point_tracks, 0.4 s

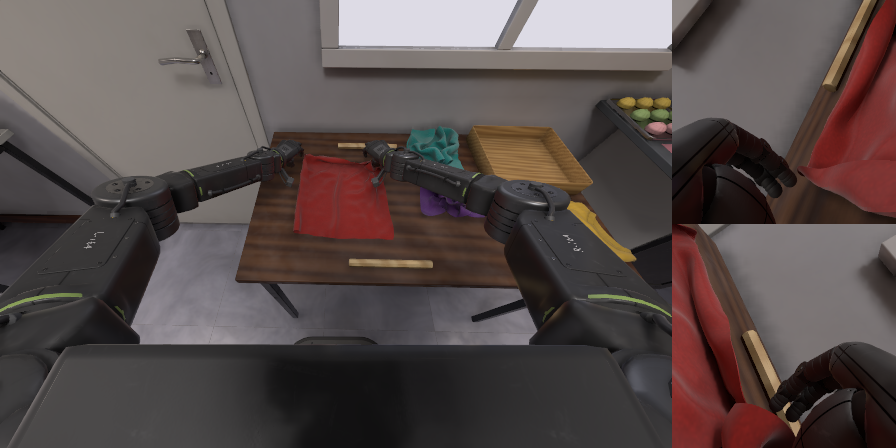R 121 -225 779, 0 3 100, -53 -85 3, 31, tips 12 18 105, 19 60 106, 3 63 106, -12 60 103, -25 63 93. L -139 -226 780, 0 3 100, -53 85 -3, 32, tips 13 -18 105, 18 -62 106, 3 -63 106, -12 -63 104, -24 -64 93. Base. Head 0 58. Camera 1333, 0 -53 -85
0: (375.9, 145.2, 0.659)
1: (373.6, 164.4, 0.778)
2: (365.8, 152.1, 0.780)
3: (0.012, 0.018, 0.105)
4: (0.019, 0.060, 0.106)
5: (0.003, 0.063, 0.106)
6: (-0.012, 0.060, 0.103)
7: (-0.025, 0.063, 0.093)
10: (287.9, 145.1, 0.660)
11: (290.9, 164.5, 0.779)
12: (299.0, 151.9, 0.781)
13: (0.013, -0.018, 0.105)
14: (0.018, -0.062, 0.106)
15: (0.003, -0.063, 0.106)
16: (-0.012, -0.063, 0.104)
17: (-0.024, -0.064, 0.093)
base: (0.000, 0.000, 0.000)
head: (0.002, 1.011)

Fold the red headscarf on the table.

0: (376.6, 144.1, 0.658)
1: (375.3, 165.2, 0.777)
2: (365.2, 149.5, 0.779)
3: (0.013, 0.010, 0.104)
4: (0.018, 0.068, 0.105)
5: (0.003, 0.068, 0.105)
6: (-0.010, 0.068, 0.102)
7: (-0.023, 0.070, 0.092)
10: (287.2, 143.6, 0.659)
11: (289.5, 164.7, 0.778)
12: (299.4, 149.2, 0.780)
13: (0.012, -0.011, 0.105)
14: (0.018, -0.067, 0.105)
15: (0.003, -0.067, 0.105)
16: (-0.011, -0.068, 0.102)
17: (-0.023, -0.070, 0.092)
head: (0.003, 1.010)
